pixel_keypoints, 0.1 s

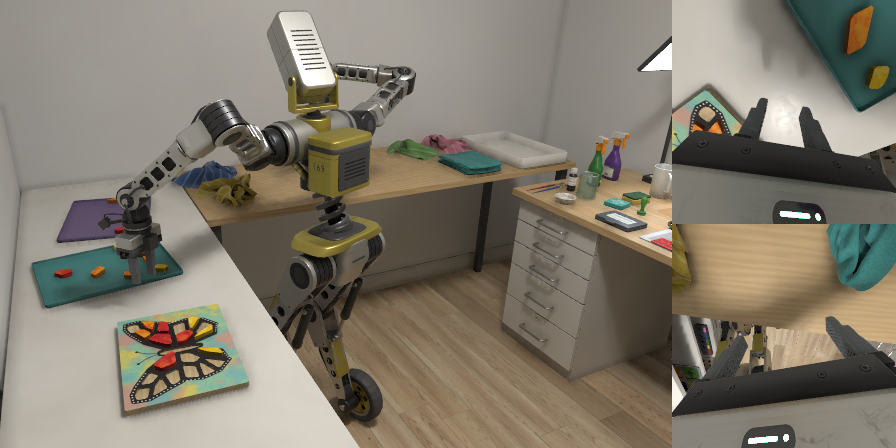R -48 -369 2116, -1 92 39, 68 -28 68, 110. L -481 126 1408, -1 92 39, 37 -36 86, 45. Base. Camera 750, 1 -92 -39

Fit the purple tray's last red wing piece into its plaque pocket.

R487305500 L300495537316552533295565540
